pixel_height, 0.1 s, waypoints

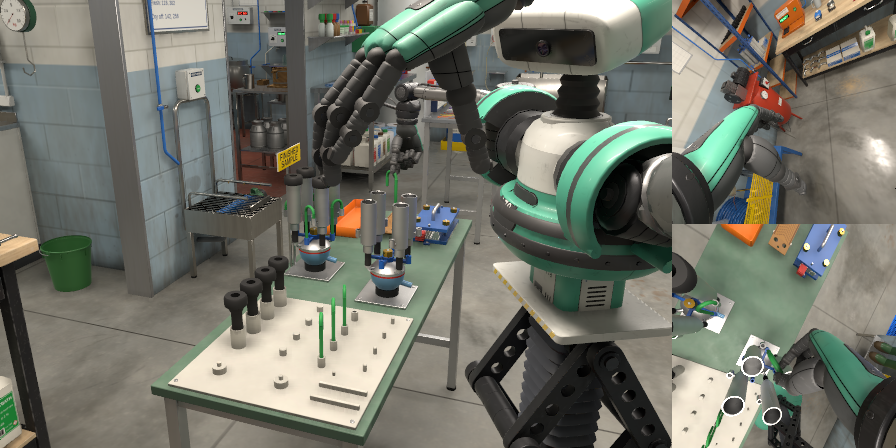R 162 437 1669, -32 78 -53, 39 62 68, 0, tips 16 36 124, 16 57 126, 7 44 68, -10 41 61, -21 40 55. L 53 111 454, 0 100 -1, 99 0 11, 96, tips 15 12 123, 21 -106 124, 4 -106 125, -13 -107 122, -28 -104 102. Base. Camera 780, 0 34 94, 100 1 0

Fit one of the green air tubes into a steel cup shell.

R394199257502491500500t500504498i501495499m500500501r500500501l501500501 L405161668501500500500 B500500500
